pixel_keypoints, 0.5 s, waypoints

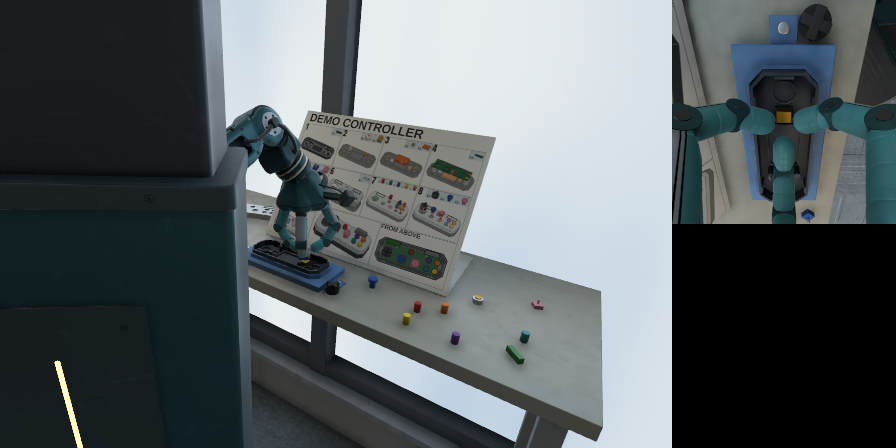R -55 56 730, 3 94 34, -88 18 -43, 18, tips 0 -17 136, 16 9 137, -15 9 136. Base. Camera 376, 6 -92 -38

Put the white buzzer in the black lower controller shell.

R462441488479529495455534506t500500500i501500500m499501501 B500500499
